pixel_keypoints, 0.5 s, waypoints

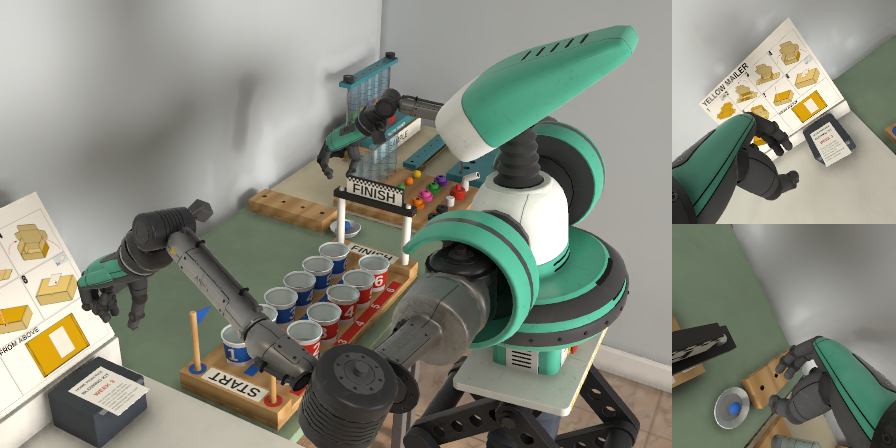R 9 -126 1903, -3 75 66, -100 -6 2, 30, tips 15 25 124, 24 70 126, 6 69 125, -10 40 66, -21 40 59. L -318 136 1155, -7 86 51, 87 30 -39, 28, tips 15 -25 124, 24 -68 125, 6 -69 125, -10 -40 66, -21 -39 59. Base. Camera 998, 2 -87 -49

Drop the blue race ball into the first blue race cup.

R510417541520472542496471541t500500500i500500500m500500500r500500500l499500500 L280533500297643501275628499t500500500i500500500m500500500r500500499l500499499 B500500500
